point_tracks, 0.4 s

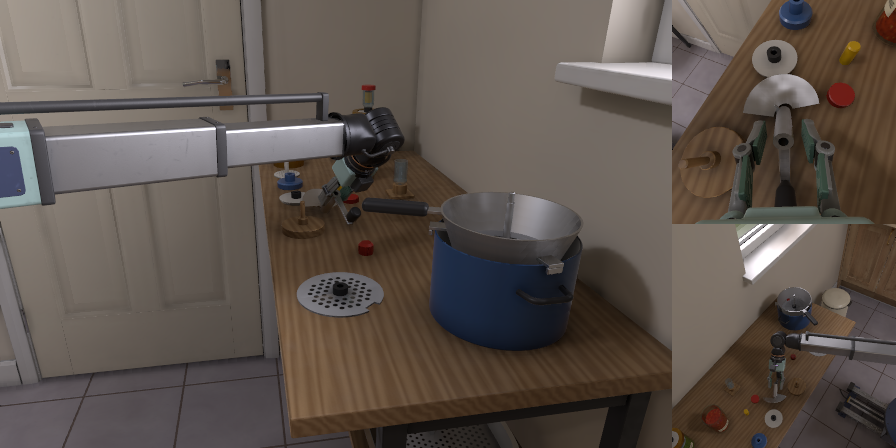R -4 -62 1130, -39 47 79, 82 -22 53, 43. Base. Camera 418, 0 -93 -38
0: (356.1, 164.3, 1.035)
1: (321.5, 197.6, 1.113)
2: (344.9, 192.3, 1.146)
base: (0.000, 0.000, 0.000)

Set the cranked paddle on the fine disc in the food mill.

0: (355.9, 164.3, 1.034)
1: (329.2, 195.8, 1.124)
2: (337.1, 194.0, 1.135)
